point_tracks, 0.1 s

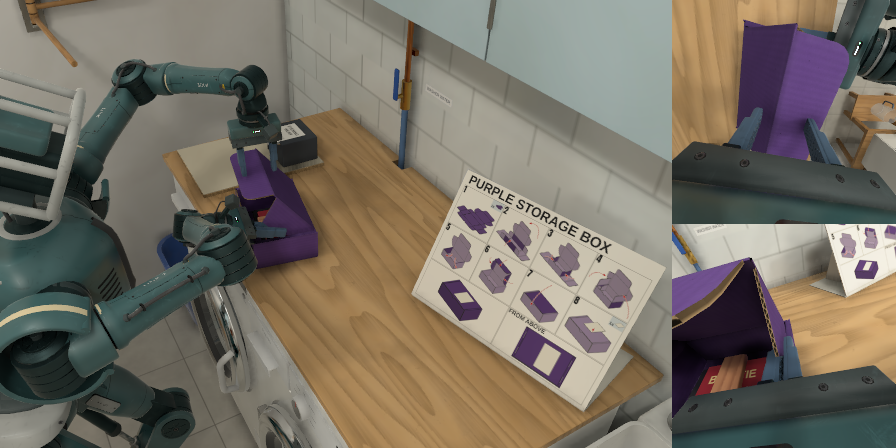R -127 15 1431, 90 5 42, 32 57 -75, 2. L -177 -129 1440, 2 79 61, -95 20 -23, 59. Base. Camera 980, 0 -79 -61
0: (227.5, 227.2, 1.381)
1: (277.8, 226.9, 1.440)
2: (280.3, 232.6, 1.423)
10: (252.6, 119.8, 1.367)
11: (240.8, 169.6, 1.431)
12: (274.4, 163.4, 1.449)
base: (0.000, 0.000, 0.000)

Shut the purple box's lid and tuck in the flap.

0: (227.9, 227.0, 1.380)
1: (278.1, 227.6, 1.440)
2: (280.3, 232.8, 1.425)
10: (257.0, 127.6, 1.380)
11: (245.7, 176.6, 1.445)
12: (278.7, 170.1, 1.463)
